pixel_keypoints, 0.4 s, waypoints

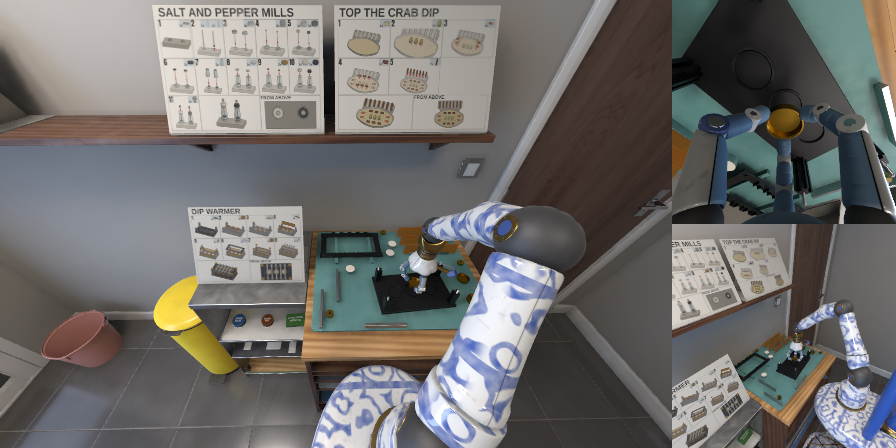R 285 207 803, 0 76 66, -90 29 -33, 39, tips 0 -27 146, 24 14 146, -24 14 146. Base. Camera 755, 0 -76 -65

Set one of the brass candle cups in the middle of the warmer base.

R585558516581586512572593519t500509497i489493496m511493496 B500500500
